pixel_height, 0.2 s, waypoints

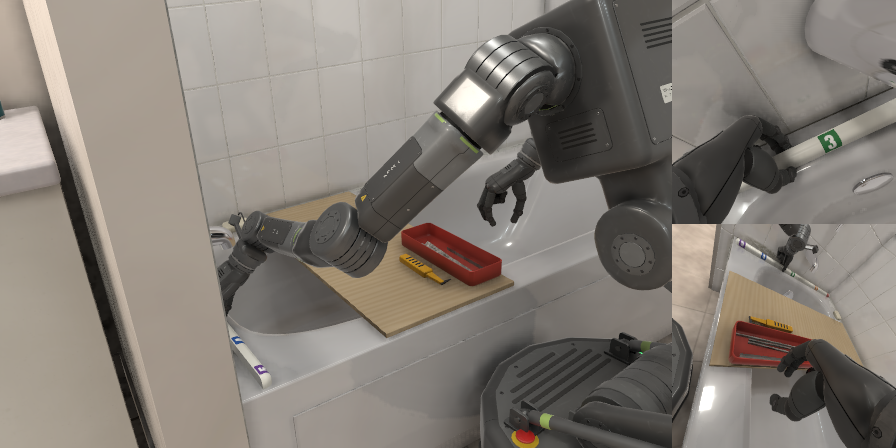R 345 546 1193, 0 100 0, -100 0 1, 34, tips 15 22 124, 23 71 125, 6 71 125, -10 40 66, -21 40 59. L -312 643 1018, -17 97 17, 84 5 54, 20, tips 15 -28 124, 24 -62 125, 6 -62 125, -10 -40 61, -21 -40 55. Base. Camera 660, -3 41 91, 100 8 0

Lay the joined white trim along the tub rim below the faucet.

R502218114500500500501t499500500i500500500r500500500l500500499 L213313020500500501503t500502500i500498500m500499500r500500500l500500500 B500500500
